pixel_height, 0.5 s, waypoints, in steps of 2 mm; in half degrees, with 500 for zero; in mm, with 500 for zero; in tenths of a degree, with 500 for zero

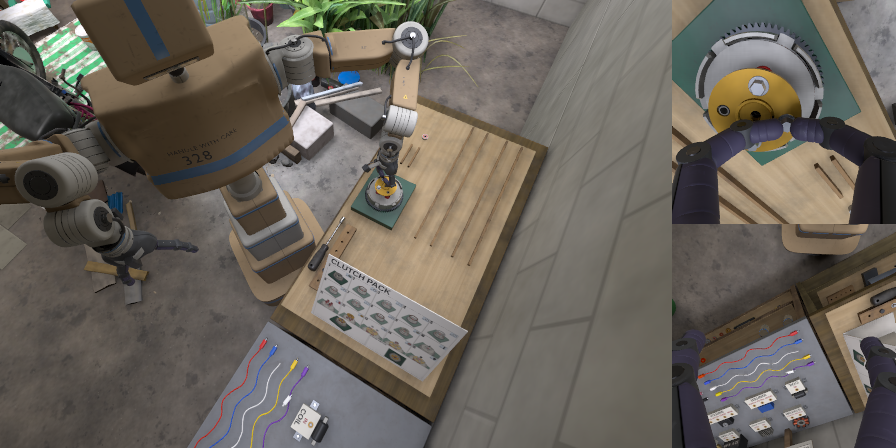R -412 687 197, 0 100 0, 87 0 49, 126, tips 0 -74 146, 0 74 147. L 129 1004 587, 0 100 0, -45 0 89, 4, tips 0 13 130, 0 -8 131. Base. Camera 1961, -4 92 39, 100 4 0

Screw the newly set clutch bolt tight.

R161264637 L382179478500629500496t500494497i500510495 B500500500
